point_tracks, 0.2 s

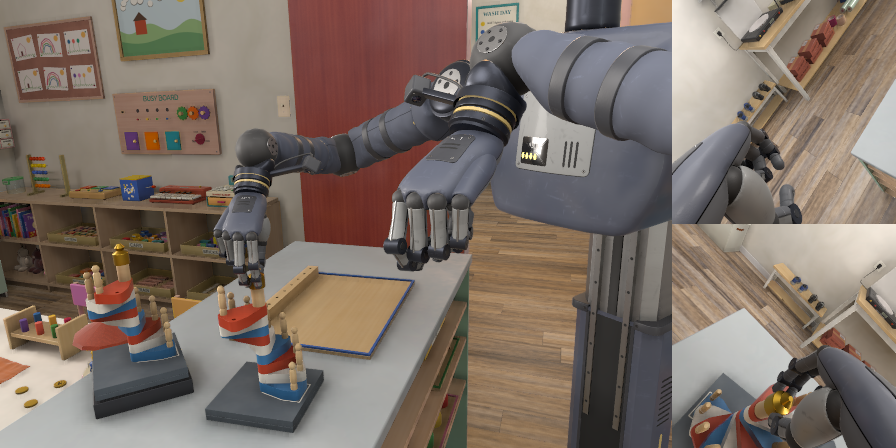R -132 86 880, 5 96 27, -18 27 -94, 19, tips 15 30 123, 24 65 125, 6 64 125, -10 40 61, -21 40 54. L 93 45 526, 5 96 27, 74 -21 63, 9, tips 18 -30 106, 18 -64 107, 7 -44 74, -10 -40 66, -22 -39 59. Base. Camera 541, -5 -96 -26
0: (247.8, 204.5, 0.848)
1: (258.6, 270.9, 0.898)
2: (250.9, 279.5, 0.862)
3: (0.015, 0.030, 0.123)
4: (0.024, 0.065, 0.125)
5: (0.006, 0.064, 0.125)
6: (-0.010, 0.040, 0.061)
7: (-0.021, 0.040, 0.054)
10: (428.7, 147.2, 0.494)
11: (438.2, 264.8, 0.535)
12: (419.6, 272.8, 0.517)
13: (0.018, -0.030, 0.106)
14: (0.018, -0.064, 0.107)
15: (0.007, -0.044, 0.074)
16: (-0.010, -0.040, 0.066)
17: (-0.022, -0.039, 0.059)
base: (0.000, 0.000, 0.000)

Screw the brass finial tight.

0: (247.9, 204.8, 0.847)
1: (260.0, 273.1, 0.888)
2: (250.1, 277.8, 0.870)
3: (0.017, 0.044, 0.119)
4: (0.023, 0.057, 0.124)
5: (0.006, 0.058, 0.122)
6: (-0.010, 0.041, 0.058)
7: (-0.021, 0.040, 0.052)
10: (428.6, 147.2, 0.494)
11: (438.2, 264.8, 0.535)
12: (419.4, 272.8, 0.517)
13: (0.018, -0.029, 0.106)
17: (-0.021, -0.040, 0.059)
